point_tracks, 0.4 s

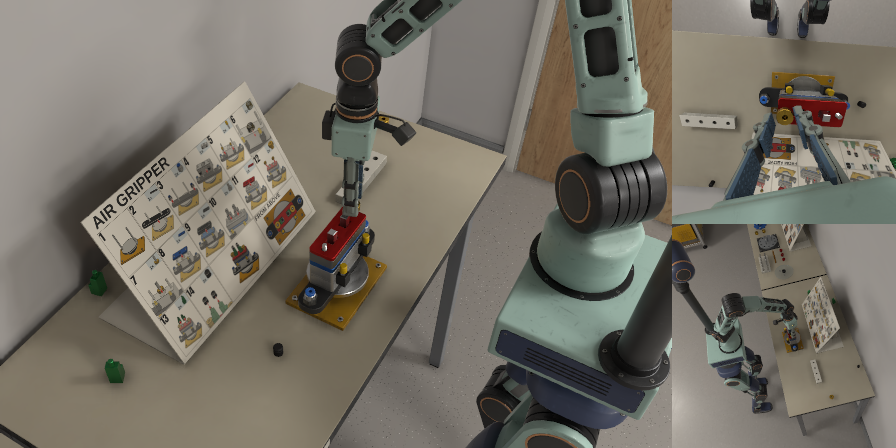R 29 -47 1250, -1 69 72, -19 71 -68, 33. Base. Camera 1054, 1 -69 -72
0: (354.2, 140.7, 1.164)
1: (354.6, 184.7, 1.269)
2: (349.2, 206.1, 1.232)
base: (0.000, 0.000, 0.000)

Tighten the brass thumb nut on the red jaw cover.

0: (354.3, 140.9, 1.164)
1: (353.9, 188.7, 1.262)
2: (350.2, 203.2, 1.237)
